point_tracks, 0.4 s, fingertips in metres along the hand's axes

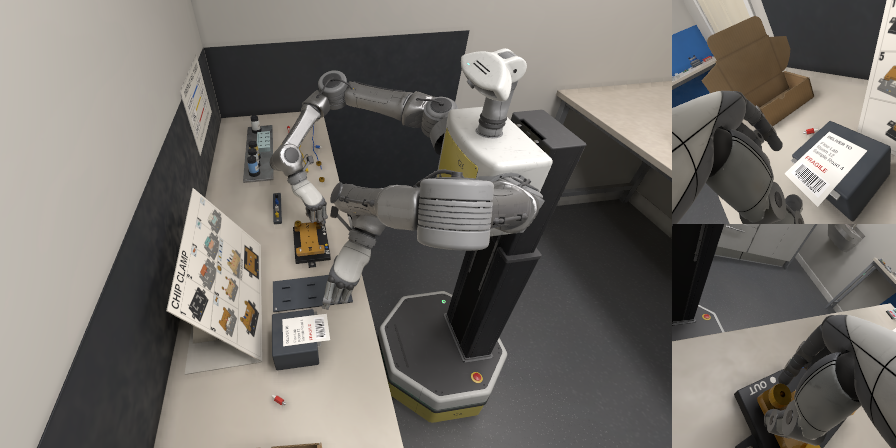R -66 -14 1258, 2 74 67, 67 49 -56, 18, tips 15 27 134, 17 74 135, 7 48 76, -11 43 70. L -14 173 892, -28 75 59, 27 -53 80, 34, tips 14 -16 125, 16 -86 127, 7 -47 80, -11 -43 71. Base. Camera 891, -2 -74 -67
0: (313.5, 190.5, 1.178)
1: (312.1, 216.2, 1.269)
2: (319.1, 221.5, 1.248)
3 thumb: (0.015, 0.027, 0.134)
4 index: (0.017, 0.074, 0.135)
5 middle: (0.007, 0.048, 0.076)
6 ring: (-0.011, 0.043, 0.070)
10: (344.0, 260.3, 0.821)
11: (332.2, 287.2, 0.914)
12: (325.9, 302.6, 0.870)
13 thumb: (0.014, -0.016, 0.125)
14 index: (0.016, -0.086, 0.127)
15 middle: (0.007, -0.047, 0.080)
16 ring: (-0.011, -0.043, 0.071)
base: (0.000, 0.000, 0.000)

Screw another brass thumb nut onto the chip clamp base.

0: (313.6, 191.0, 1.176)
1: (310.3, 219.5, 1.256)
2: (321.3, 218.7, 1.258)
4 index: (0.016, 0.074, 0.135)
5 middle: (0.007, 0.048, 0.079)
6 ring: (-0.011, 0.044, 0.071)
10: (344.0, 260.6, 0.820)
11: (332.3, 287.6, 0.913)
12: (325.9, 303.0, 0.870)
13 thumb: (0.013, -0.015, 0.125)
14 index: (0.016, -0.085, 0.126)
16 ring: (-0.011, -0.043, 0.070)
